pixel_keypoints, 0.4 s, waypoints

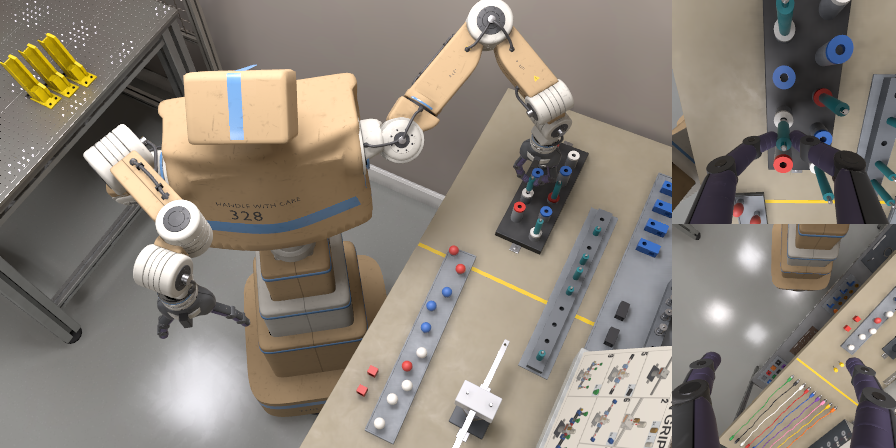R -236 184 1196, 8 49 87, 99 -15 -1, 126, tips 0 -74 146, 0 74 147. L 477 -107 1628, 9 49 87, 88 36 -29, 8, tips 0 12 146, 0 -13 146. Base. Camera 2365, -8 -49 -87

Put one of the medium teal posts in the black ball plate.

R349613500328660500408643500 L701393505697438505689434504t500480490i500529484 B500500500
